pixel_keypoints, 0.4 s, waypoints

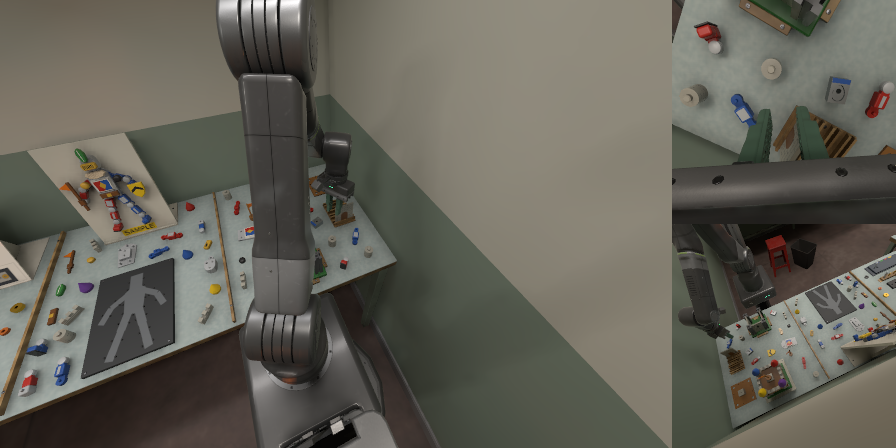R -7 -50 809, -6 70 71, -84 -42 34, 23. Base. Camera 744, 0 -63 -77

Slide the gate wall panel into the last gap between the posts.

R512419557509467547503457557 B500500500
